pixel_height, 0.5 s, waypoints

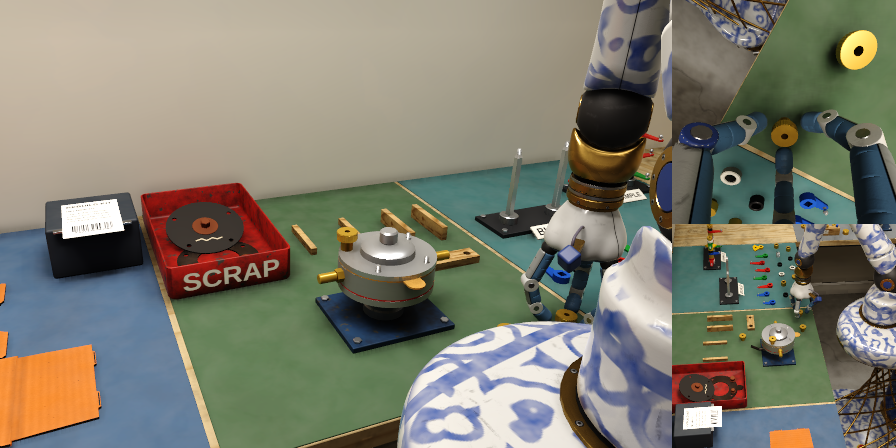R 298 403 627, 0 100 0, -47 0 89, 36, tips 0 -26 147, 23 13 147, -22 13 147. Base. Camera 429, 1 42 91, 100 -3 0

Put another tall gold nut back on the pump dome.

R567312027500500500481t500510500i493496500m508495500 B500500500
